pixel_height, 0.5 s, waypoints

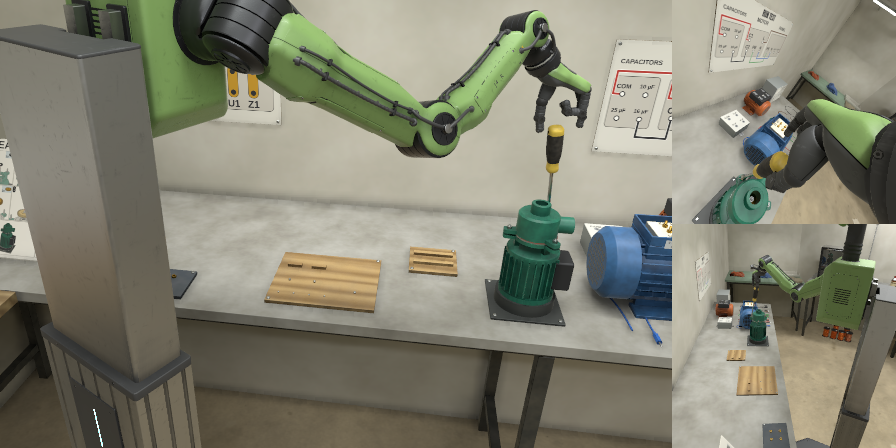R 460 358 1151, 8 99 7, 99 -9 13, 46, tips 15 6 125, 15 89 125, 6 44 75, -10 40 66. Base. Camera 767, 1 46 89, 100 -2 0

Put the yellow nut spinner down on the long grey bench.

R557125412507511495494t500504500i500493500m500500500r500500500 B500500500
